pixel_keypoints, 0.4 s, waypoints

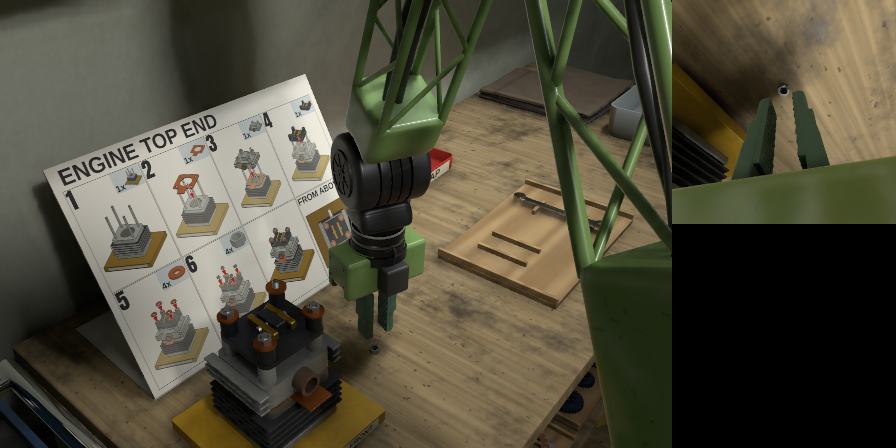R 51 140 859, 1 84 54, 86 -28 42, 19. Base. Camera 614, -1 -84 -54

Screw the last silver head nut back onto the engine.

R539582522525698520549680521 B500500500
